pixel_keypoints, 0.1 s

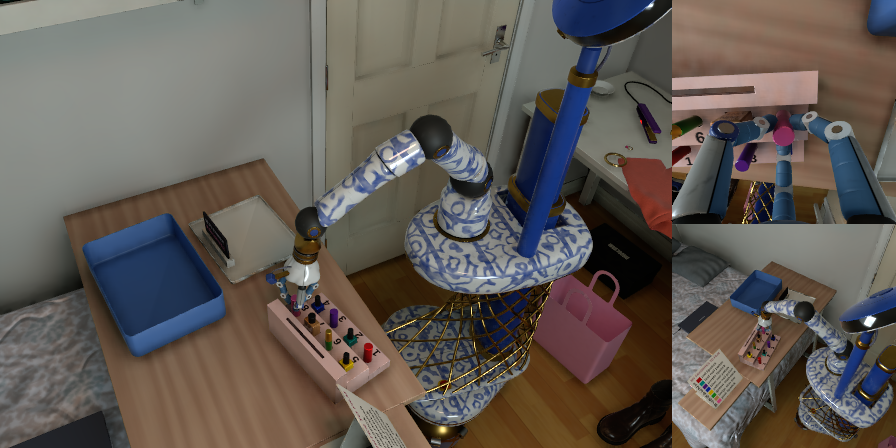R -100 194 1561, -18 78 60, -11 -62 78, 15, tips 0 -17 145, 14 7 145, -12 7 143. Base. Camera 1326, 2 -72 -69

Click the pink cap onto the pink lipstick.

R466562501460620505459611497t500522488i471485479m525486483 B500500500
